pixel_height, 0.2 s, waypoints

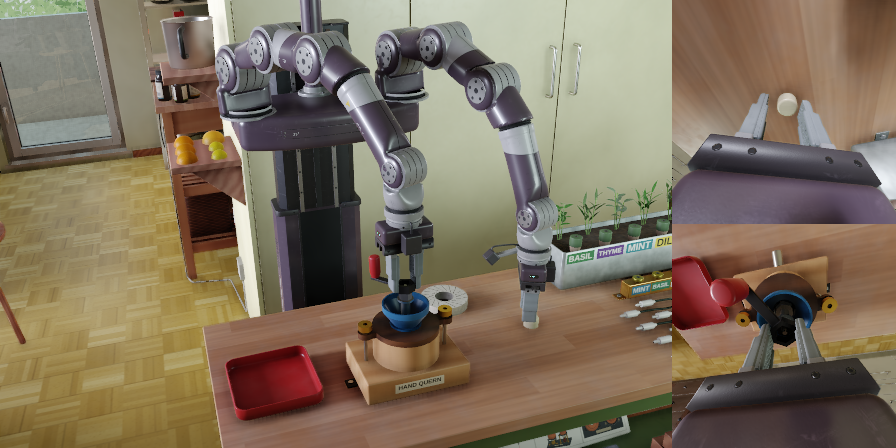R 97 603 1061, 0 100 0, 96 0 28, 33. L 375 764 1202, 0 100 0, 19 0 98, 43. Base. Camera 807, -2 41 91, 100 5 0

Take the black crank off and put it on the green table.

R398268228500502500468 L514302073500520500493 B500500500
